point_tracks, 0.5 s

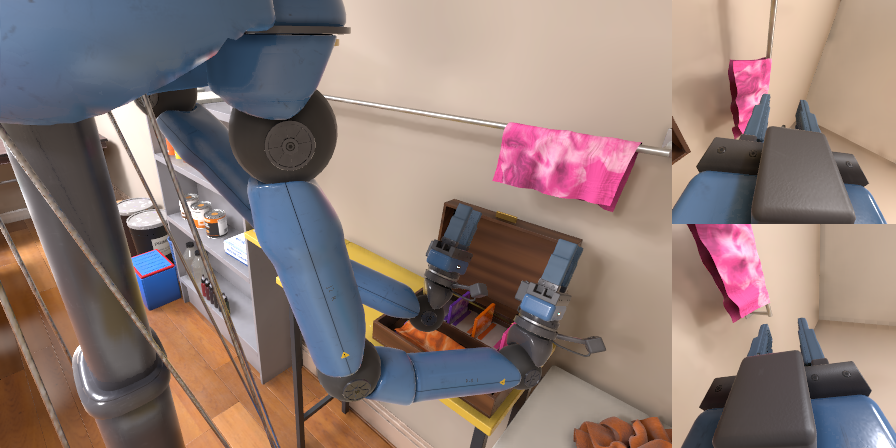R 399 44 661, 35 -93 -10, -65 -16 -74, 39. L 270 -21 785, 37 -93 -8, -63 -19 -75, 39. Base. Camera 693, 1 -90 -44
0: (540.0, 312.7, 0.672)
1: (571.4, 250.8, 0.683)
2: (564.5, 246.9, 0.639)
10: (444.5, 266.8, 0.794)
11: (462.1, 209.6, 0.763)
12: (473.0, 215.7, 0.807)
base: (0.000, 0.000, 0.000)

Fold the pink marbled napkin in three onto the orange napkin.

0: (540.0, 312.6, 0.673)
1: (571.4, 250.7, 0.683)
2: (564.5, 246.8, 0.639)
10: (444.6, 266.8, 0.795)
11: (462.3, 209.6, 0.763)
12: (473.1, 215.7, 0.808)
base: (0.073, 0.007, 0.000)
